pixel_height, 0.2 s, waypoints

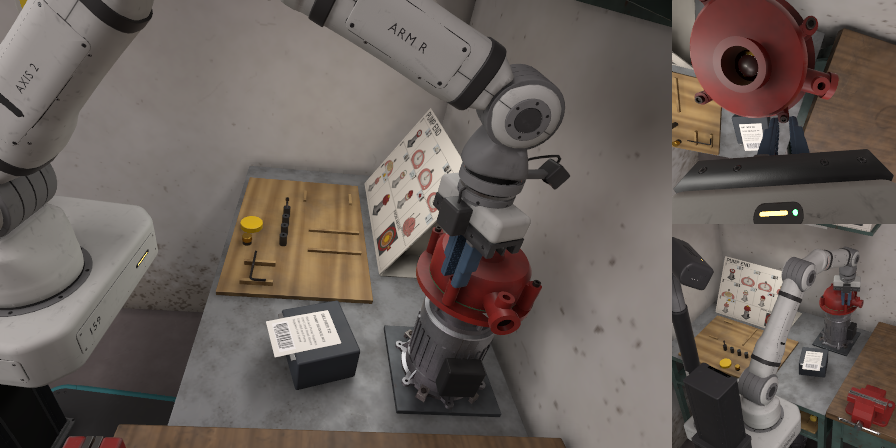R 196 346 400, 0 100 0, 36 0 -93, 14. Base. Camera 637, 6 58 81, 99 -11 0

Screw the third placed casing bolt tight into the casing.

R456273290500452500500
